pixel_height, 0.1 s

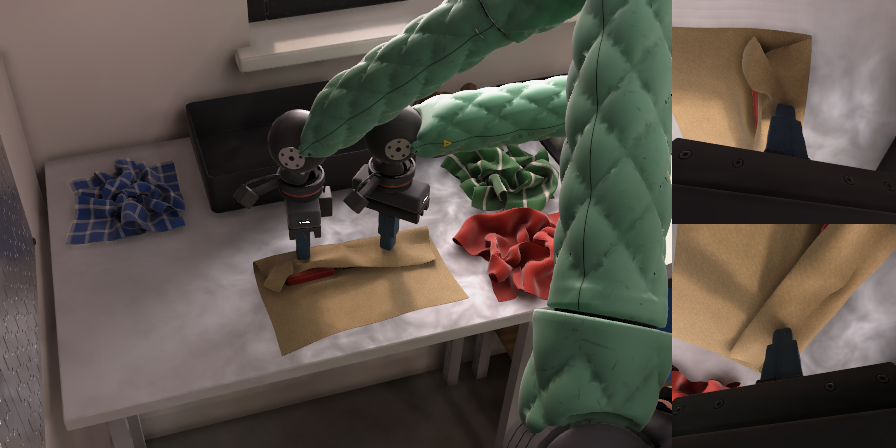R 82 913 1006, 0 100 0, -89 0 47, 0. L -52 907 976, 0 100 0, -12 0 99, 0. Camera 943, 0 66 75, 100 0 0

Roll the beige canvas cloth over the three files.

R387240028500500500501 L302249036
